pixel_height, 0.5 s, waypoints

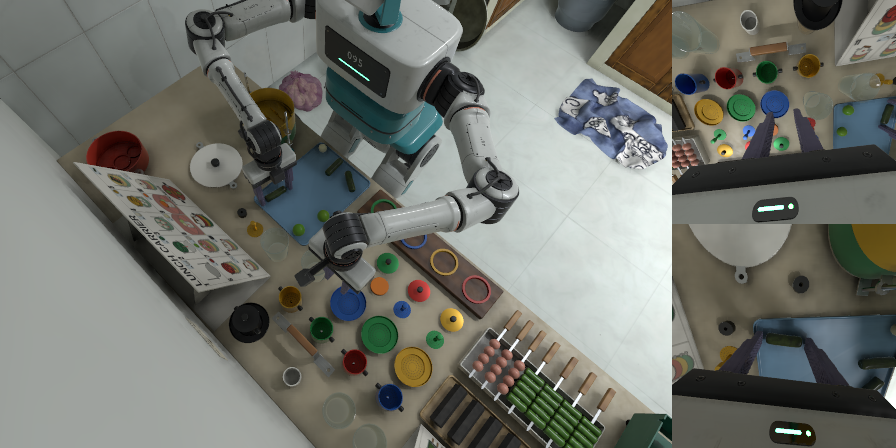R -132 1021 551, 0 100 0, 81 0 59, 78. L 37 867 253, 0 100 0, -73 0 69, 36. Base. Camera 1045, 3 91 41, 100 -4 0

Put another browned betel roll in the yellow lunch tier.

R274192021500500500482 L337280178 B500500500
